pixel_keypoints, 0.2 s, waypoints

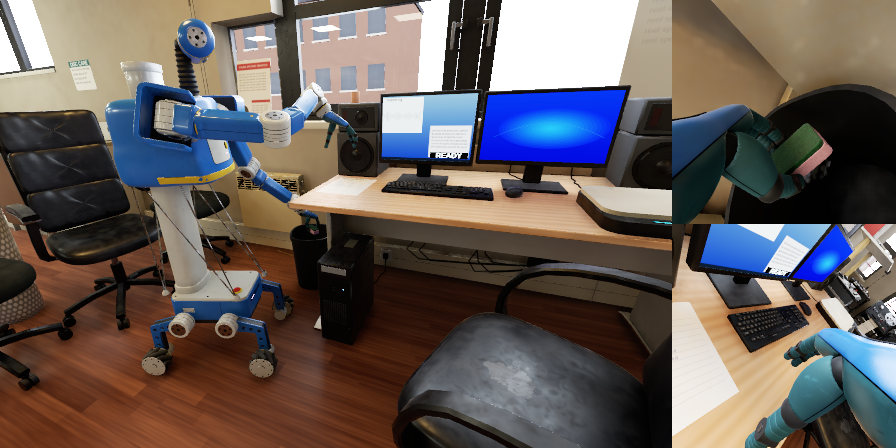R 18 -333 1278, 3 93 37, 100 -1 -6, 96, tips 15 -12 123, 21 106 124, 4 106 125. L -148 31 1914, 3 93 37, -85 22 -48, 31, tips 15 -25 124, 21 -71 125, 4 -71 125. Base. Camera 1125, -4 -93 -38

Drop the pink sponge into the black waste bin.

R502336500490381500517380500 L474479500473506502478505497t500501500i500501500m500501500 B500500500
